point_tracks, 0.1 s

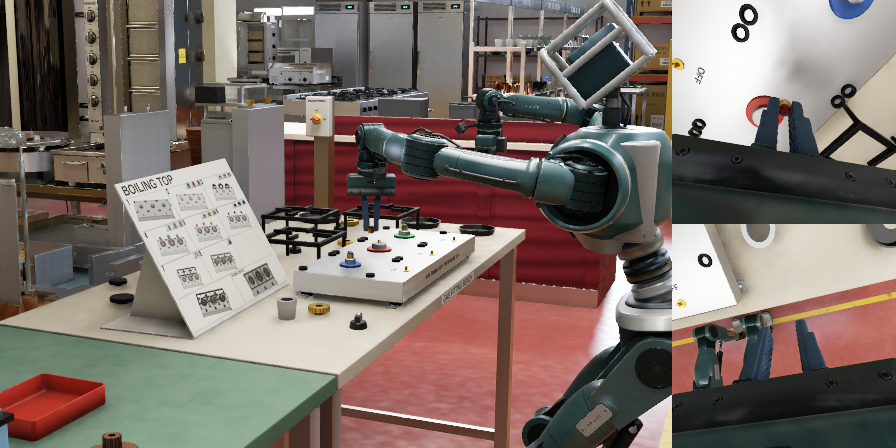R 401 -116 2548, 1 98 19, 40 -18 90, 27. L 82 4 2255, 0 98 18, -100 -1 4, 12. Base. Camera 1362, 0 -98 -18
0: (488.0, 133.5, 2.525)
1: (484.8, 180.2, 2.527)
2: (489.4, 177.7, 2.570)
10: (370.4, 173.8, 2.234)
11: (363.1, 224.8, 2.256)
12: (377.0, 224.9, 2.255)
base: (0.000, 0.000, 0.000)

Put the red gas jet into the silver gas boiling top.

0: (488.0, 133.5, 2.525)
1: (484.8, 180.2, 2.527)
2: (489.4, 177.7, 2.569)
10: (376.3, 176.5, 2.271)
11: (370.0, 226.6, 2.293)
12: (381.7, 226.7, 2.292)
